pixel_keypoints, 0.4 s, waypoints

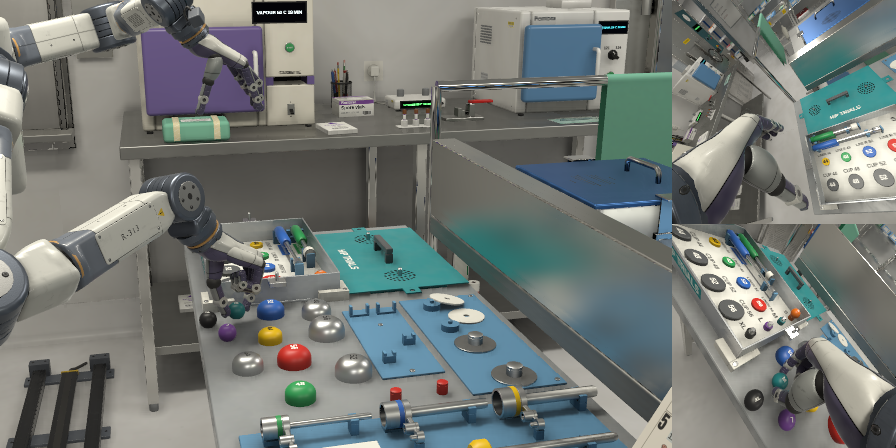R -158 129 1284, 1 96 29, 79 -18 59, 10, tips 15 30 124, 16 66 125, 7 44 66, -10 41 59, -21 40 53. L -202 -225 1552, 1 96 29, -88 14 -45, 96, tips 15 12 123, 21 -106 124, 4 -106 125, -13 -107 122, -28 -104 102. Base. Camera 526, -1 -96 -29

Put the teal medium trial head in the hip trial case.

R413447513410558515421554511t502517495i502483495m500500497r499501498l500500499 L391227500
